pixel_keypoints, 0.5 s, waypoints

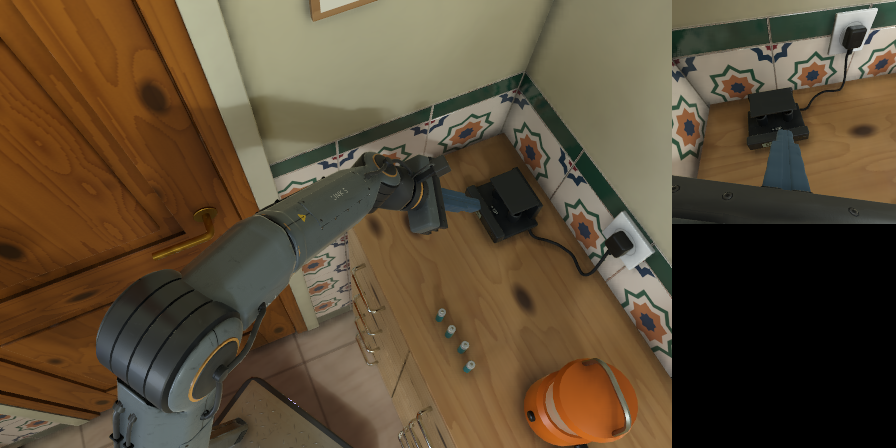R 259 -36 987, 76 11 64, 11 95 -28, 0. Camera 991, -5 -43 -90

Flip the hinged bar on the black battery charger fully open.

R606458514641459515644473514
